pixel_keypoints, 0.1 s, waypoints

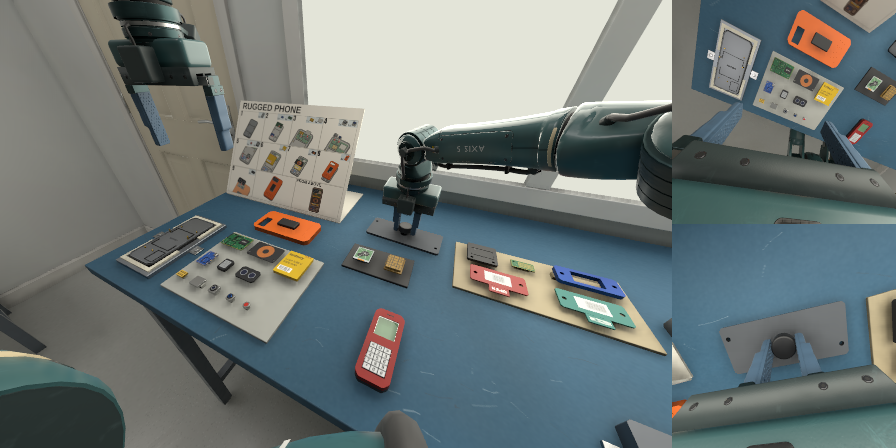R 171 8 552, 9 73 68, 87 27 -41, 31. L -228 -134 353, 0 82 57, 97 13 -19, 110. Base. Head 13 35. Camera 349, 0 -82 -57

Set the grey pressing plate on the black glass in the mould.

R580403432564471440581478445 L322226500 B500500500 E500497
